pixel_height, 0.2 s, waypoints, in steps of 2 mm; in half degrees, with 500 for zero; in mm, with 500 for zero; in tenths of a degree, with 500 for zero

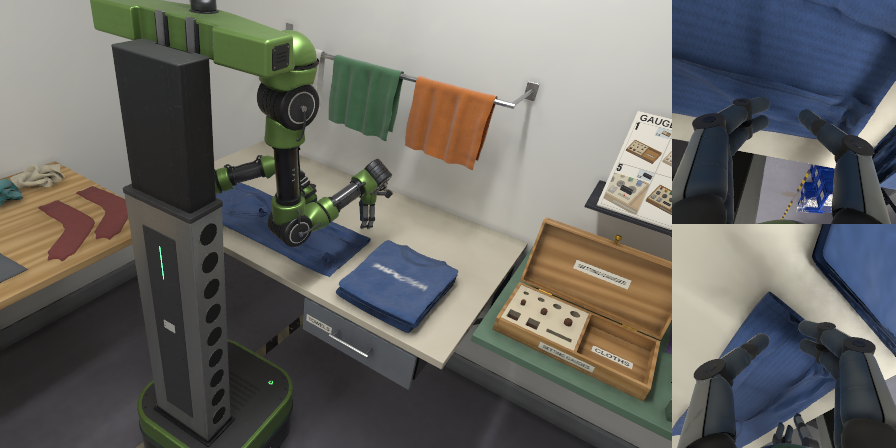R 179 950 1533, 0 100 0, 18 0 -98, 32, tips 0 -25 145, 12 24 147, -12 24 147. L -37 961 1498, 0 100 0, 91 0 -42, 32, tips 0 25 145, 12 -24 146, -12 -24 146. Base. Camera 1854, 4 53 84, 100 -8 0

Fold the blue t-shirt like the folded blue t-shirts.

R359218452500500500501t500500500i500500500m500500500 L302224447500500500501t500500500i500500500m500499500 B496486500
